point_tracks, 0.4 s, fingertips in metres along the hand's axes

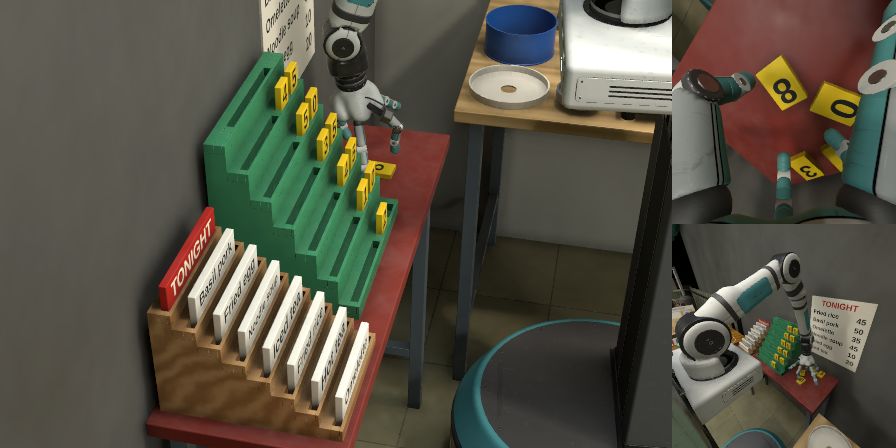R 57 -153 2186, 18 74 65, -94 -7 34, 101, tips 0 -58 147, 113 -37 129, 35 47 146, -35 48 147, -112 -36 130. Base. Camera 1191, -1 -82 -58
0: (353.6, 94.8, 2.108)
1: (393.8, 146.1, 2.166)
2: (334.9, 143.4, 2.207)
3 thumb: (0.000, -0.058, 0.147)
4 index: (0.113, -0.037, 0.129)
5 middle: (0.035, 0.047, 0.146)
6 ring: (-0.035, 0.048, 0.147)
7 little: (-0.112, -0.036, 0.130)
base: (0.000, 0.000, 0.000)

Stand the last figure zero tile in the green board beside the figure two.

0: (344.9, 98.2, 2.094)
1: (387.1, 141.0, 2.170)
2: (326.2, 156.4, 2.171)
3 thumb: (0.000, -0.059, 0.147)
4 index: (0.112, -0.037, 0.130)
6 ring: (-0.035, 0.048, 0.146)
7 little: (-0.113, -0.036, 0.129)
